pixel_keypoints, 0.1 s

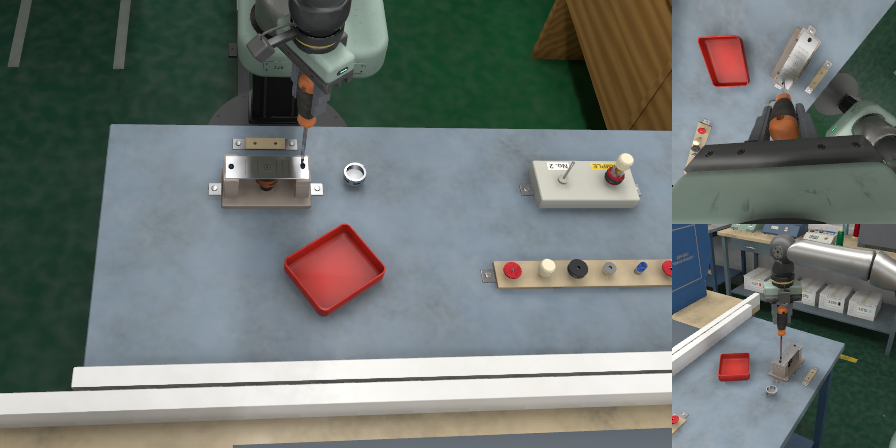R -39 -182 1084, -10 52 85, -64 -69 34, 33. Base. Camera 1067, 10 -52 -85

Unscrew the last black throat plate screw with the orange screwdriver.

R472213491468312496464297488 B500500500
